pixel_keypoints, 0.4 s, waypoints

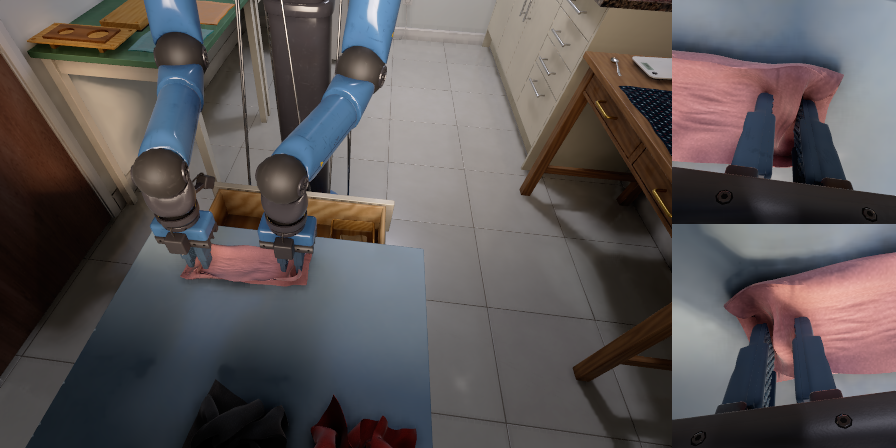R -269 69 711, -3 65 76, 99 10 -4, 18. L -86 78 711, -3 65 76, 99 10 -5, 19. Base. Camera 727, 3 -65 -76

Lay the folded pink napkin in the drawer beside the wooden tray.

R350494504360551504374554504 L448499506460559505445557505 B500500500
